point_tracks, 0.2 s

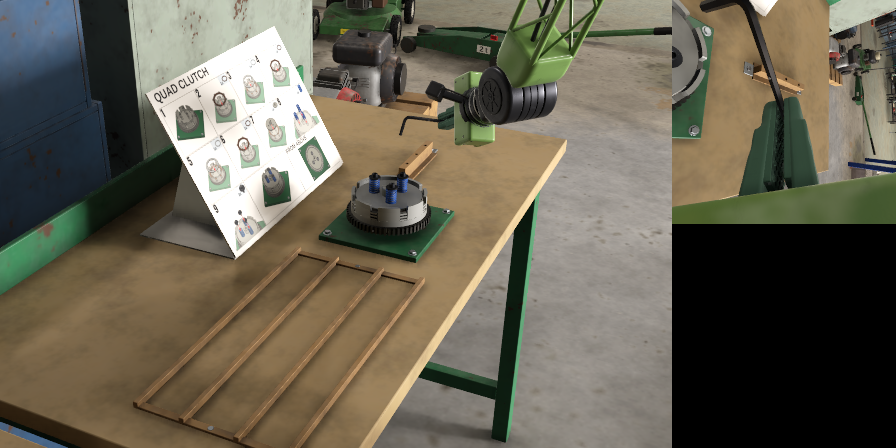R 182 -174 1576, -35 8 93, 1 -100 9, 4. Base. Camera 765, 1 -88 -47
0: (475.4, 107.8, 1.464)
1: (440.8, 128.7, 1.575)
2: (440.8, 115.1, 1.577)
base: (0.000, 0.000, 0.000)

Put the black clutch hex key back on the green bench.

0: (481.6, 97.6, 1.488)
1: (449.5, 124.6, 1.598)
2: (451.1, 114.0, 1.603)
